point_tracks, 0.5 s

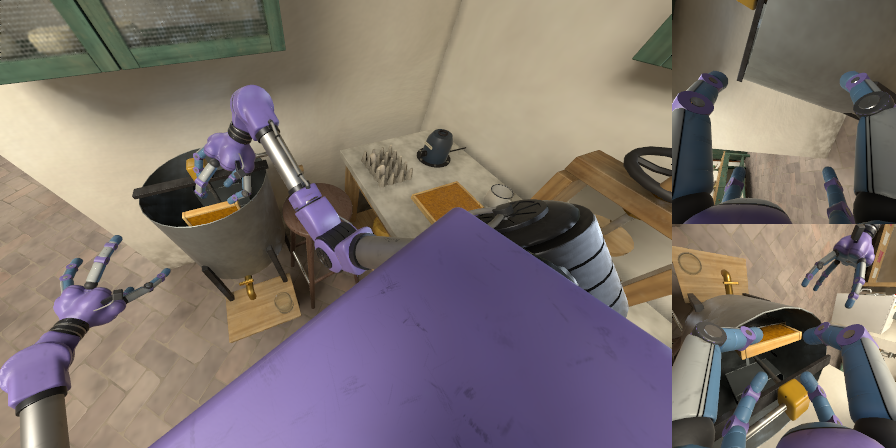R -358 -110 673, -58 65 49, -78 -62 -10, 85, tips 0 -54 179, 50 0 179, 0 50 179, -50 0 179. L -640 133 673, -13 -58 80, 94 19 29, 195, tips 0 110 179, 110 0 179, 0 -110 179, -110 0 179. Camera 721, 0 -60 -80
0: (229.9, 154.7, 0.614)
1: (230.2, 197.5, 0.679)
2: (201.3, 175.3, 0.668)
3: (0.000, -0.054, 0.179)
4: (0.050, 0.000, 0.179)
5: (0.000, 0.050, 0.179)
6: (-0.050, 0.000, 0.179)
10: (92.4, 301.8, 0.577)
11: (163.5, 271.7, 0.704)
12: (76.4, 262.3, 0.642)
13: (0.000, 0.110, 0.179)
14: (0.110, 0.000, 0.179)
15: (0.000, -0.110, 0.179)
16: (-0.110, 0.000, 0.179)

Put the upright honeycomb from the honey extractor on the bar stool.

0: (223.0, 157.6, 0.613)
1: (225.6, 200.4, 0.678)
2: (197.3, 178.8, 0.672)
3: (0.000, -0.052, 0.179)
4: (0.052, 0.000, 0.179)
5: (0.000, 0.052, 0.179)
6: (-0.052, 0.000, 0.179)
10: (92.2, 301.8, 0.577)
11: (163.4, 271.8, 0.704)
12: (76.3, 262.2, 0.642)
